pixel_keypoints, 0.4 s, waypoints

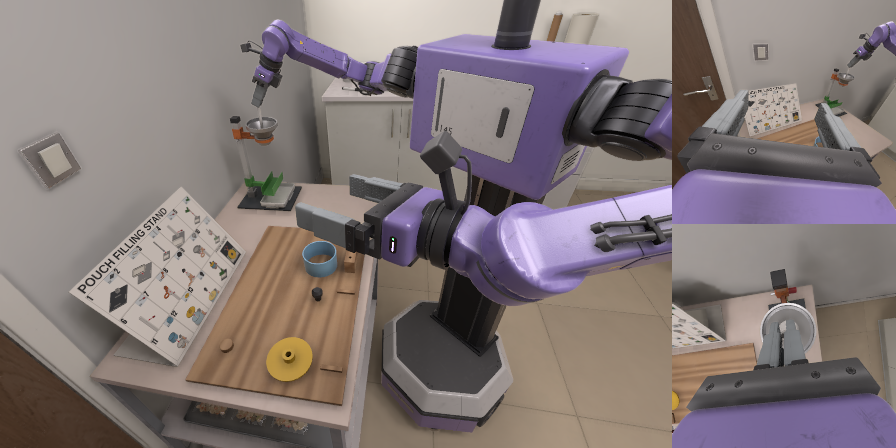R -261 -407 1063, -45 63 63, 17 -63 76, 9. L -1 -29 397, -79 -27 55, 61 -41 68, 94. Base. Camera 710, -6 -78 -62

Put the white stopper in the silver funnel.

R432265500418319495423313505 L589504500
